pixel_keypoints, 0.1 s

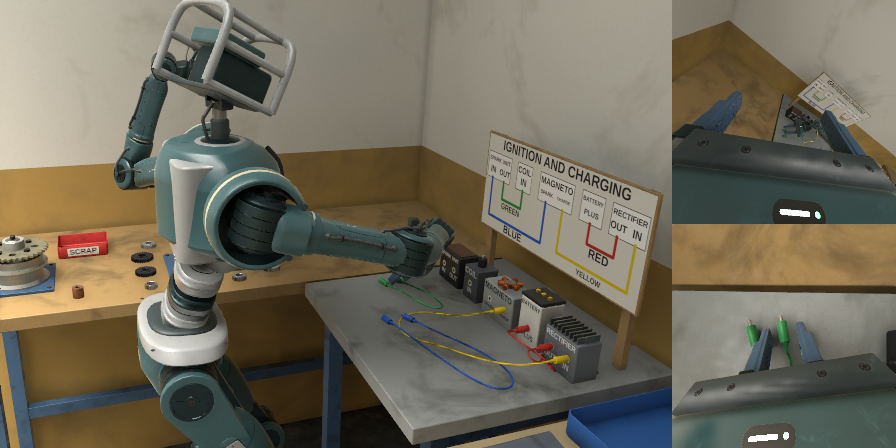R 164 139 1745, -38 56 74, 82 -18 55, 33. L -237 -349 1743, 91 20 37, 39 -10 -91, 110. Base. Camera 732, 3 -94 -34

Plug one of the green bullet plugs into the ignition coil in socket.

R584543500559580505565578495 L363278500 B500500500
